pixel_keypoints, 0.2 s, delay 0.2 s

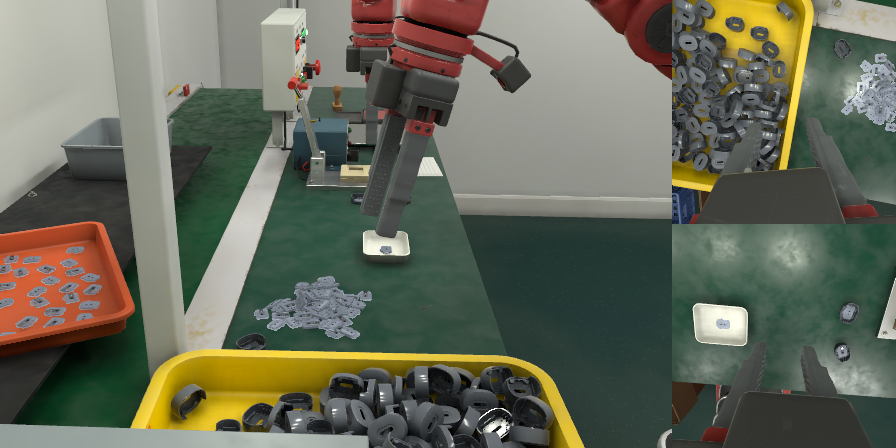R 56 -145 1093, 0 92 39, 4 -39 92, 33. L 41 -10 641, -25 91 32, -24 -38 89, 42. Camera 450, 1 -92 -39

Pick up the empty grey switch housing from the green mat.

R547280485544401485544387486 L542363640483507598510540613
